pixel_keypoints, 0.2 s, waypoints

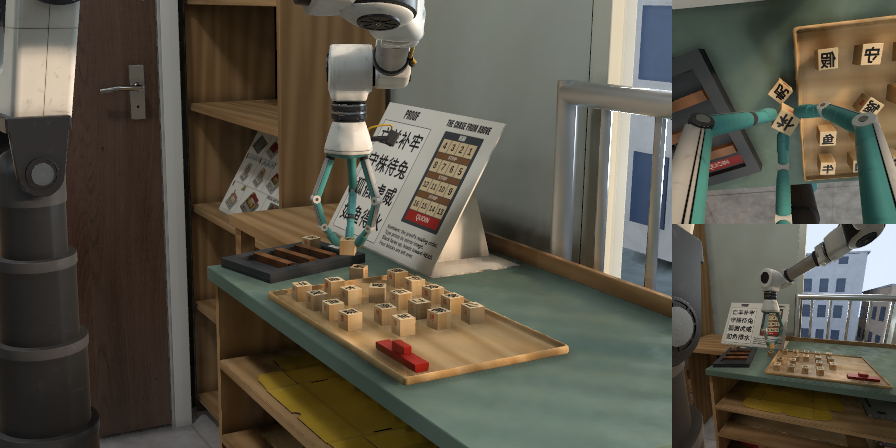R 21 25 1765, 0 98 21, -15 21 -97, 24, tips 0 -16 199, 18 9 199, -17 9 200. Base. Camera 1267, 0 -98 -22

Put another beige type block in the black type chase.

R503409525509507518498511531t500501500i495497498m506498499 B500500500
